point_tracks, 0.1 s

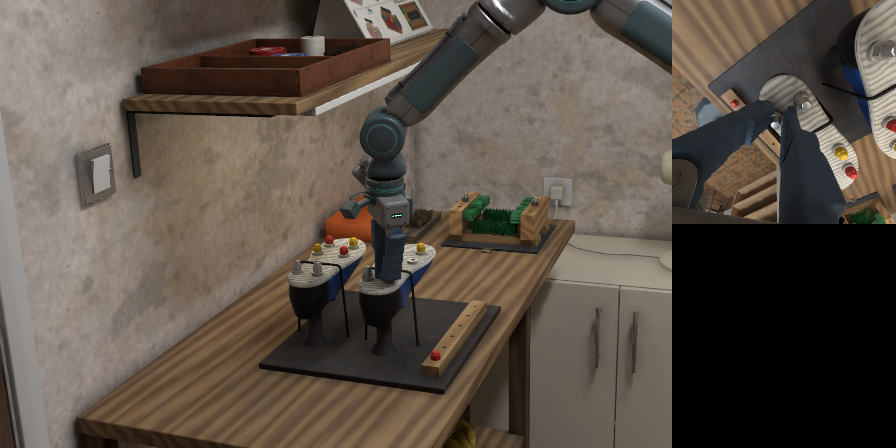R 85 83 1702, 3 93 36, -29 -33 90, 16. Camera 1557, -5 -96 -29
0: (383.7, 205.5, 1.659)
1: (387.9, 275.0, 1.685)
2: (380.9, 267.2, 1.718)

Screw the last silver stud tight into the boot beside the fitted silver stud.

0: (383.6, 205.4, 1.661)
1: (389.6, 276.7, 1.679)
2: (380.0, 266.1, 1.725)
